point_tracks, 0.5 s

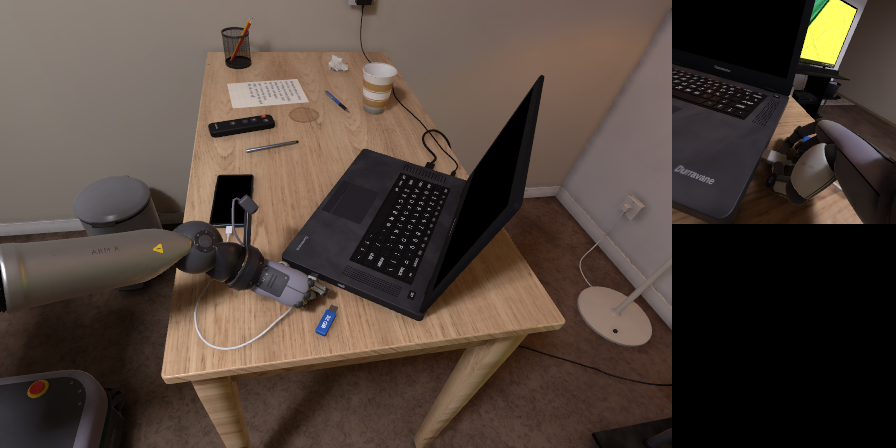R -42 100 626, 32 25 91, 83 39 -40, 5, tips 14 26 91, 16 49 93, 6 38 53, -9 37 47. Camera 522, 7 -71 -71
0: (275.8, 275.4, 0.517)
1: (303.5, 280.9, 0.631)
2: (315.9, 287.9, 0.621)
3: (0.014, 0.026, 0.091)
4: (0.016, 0.049, 0.093)
5: (0.006, 0.038, 0.053)
6: (-0.009, 0.037, 0.047)

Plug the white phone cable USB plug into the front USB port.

0: (276.6, 275.4, 0.519)
1: (305.4, 280.7, 0.632)
2: (315.3, 286.1, 0.625)
3: (0.018, 0.044, 0.081)
4: (0.019, 0.032, 0.081)
